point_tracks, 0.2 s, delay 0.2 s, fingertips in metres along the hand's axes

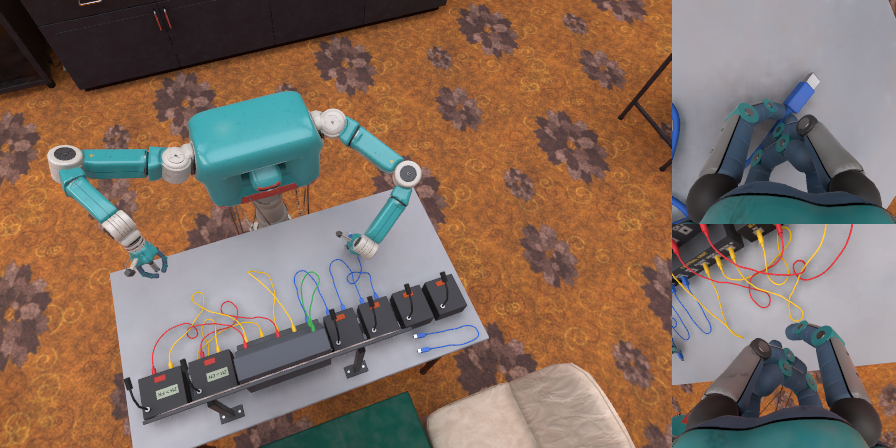R -557 152 1458, 28 69 67, -64 -39 66, 0, tips 0 18 95, 11 0 123, 0 -16 67, -12 0 123. L 69 76 1823, -16 -3 99, -27 -96 -7, 0, tips 0 -18 95, 8 0 121, 0 16 67, -7 0 121. Base. Camera 1659, 1 -47 -88
0: (136.9, 246.3, 1.378)
1: (159.6, 272.7, 1.451)
2: (157.2, 269.8, 1.465)
3 thumb: (0.000, 0.018, 0.095)
4 index: (0.011, 0.000, 0.123)
5 middle: (0.000, -0.016, 0.067)
6 ring: (-0.012, 0.000, 0.123)
10: (359.0, 244.5, 1.705)
11: (351.9, 239.9, 1.823)
12: (353.2, 244.8, 1.824)
13 thumb: (0.000, -0.018, 0.095)
14 index: (0.008, 0.000, 0.121)
15 middle: (0.000, 0.016, 0.067)
16 ring: (-0.007, 0.000, 0.121)
base: (0.000, 0.000, 0.000)

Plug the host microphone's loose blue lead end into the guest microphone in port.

0: (136.9, 246.3, 1.378)
1: (159.7, 272.7, 1.451)
2: (157.2, 269.8, 1.465)
3 thumb: (0.000, 0.023, 0.085)
5 middle: (0.000, -0.016, 0.075)
6 ring: (-0.012, 0.000, 0.122)
10: (362.0, 244.6, 1.674)
11: (353.6, 240.3, 1.791)
12: (355.2, 245.2, 1.792)
13 thumb: (0.000, -0.023, 0.085)
14 index: (-0.003, 0.000, 0.115)
15 middle: (0.000, 0.016, 0.075)
16 ring: (0.002, 0.000, 0.116)
